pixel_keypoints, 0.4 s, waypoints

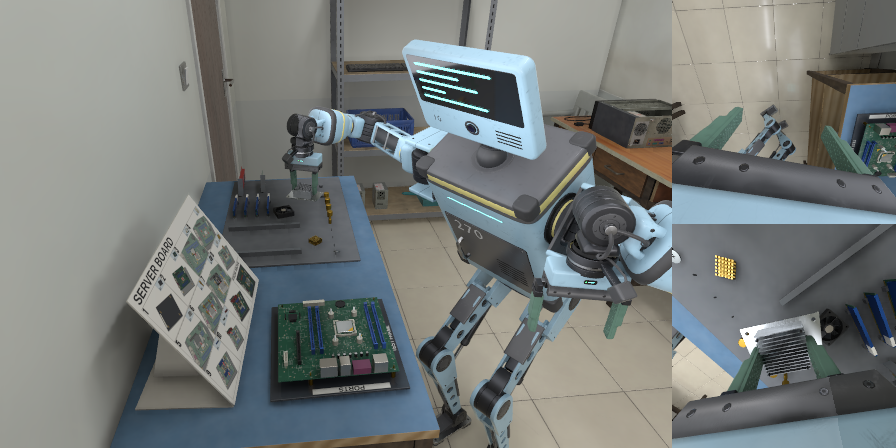R -101 -113 1515, 1 88 48, -96 -13 26, 57. L 391 170 779, 2 88 48, -99 -7 16, 110. Base. Camera 751, -1 -88 -48

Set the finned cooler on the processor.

R474420403484480401467471413 L749561500 B500500500
